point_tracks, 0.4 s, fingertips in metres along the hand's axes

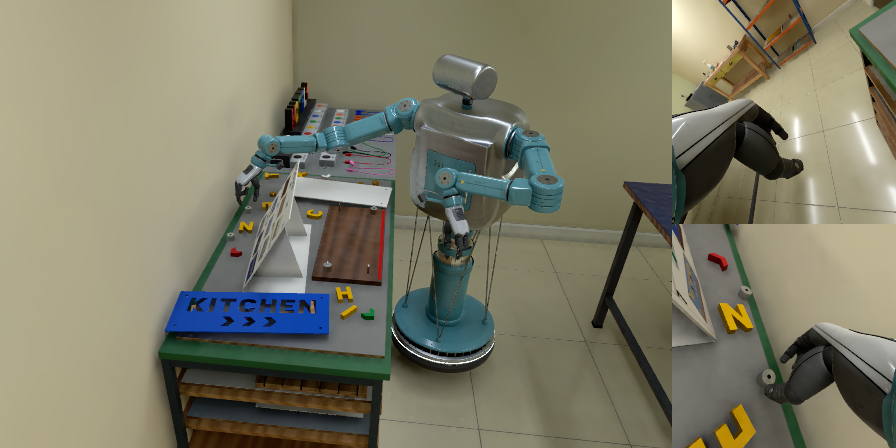R -333 -89 1996, -3 87 50, -84 25 -48, 26, tips 15 19 124, 15 75 125, 6 44 74. L 361 83 1627, -2 86 50, -35 -48 80, 24, tips 16 -19 125, 15 -74 126, 7 -43 74. Base. Camera 1820, 2 -86 -50
0: (244.8, 170.1, 1.936)
1: (252.2, 197.9, 2.007)
2: (241.1, 200.7, 1.985)
3 thumb: (0.015, 0.019, 0.124)
4 index: (0.015, 0.075, 0.125)
5 middle: (0.006, 0.044, 0.074)
10: (457.9, 216.1, 1.566)
11: (448.7, 246.3, 1.645)
12: (456.3, 253.8, 1.609)
13 thumb: (0.016, -0.019, 0.125)
14 index: (0.015, -0.074, 0.126)
15 middle: (0.007, -0.043, 0.074)
base: (0.000, 0.000, 0.000)

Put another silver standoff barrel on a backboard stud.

0: (245.4, 178.6, 1.953)
1: (251.4, 206.2, 2.022)
2: (243.2, 208.3, 2.005)
3 thumb: (0.015, 0.026, 0.124)
4 index: (0.015, 0.066, 0.125)
10: (457.9, 216.1, 1.566)
11: (448.6, 246.3, 1.645)
12: (456.3, 253.9, 1.609)
15 middle: (0.007, -0.044, 0.073)
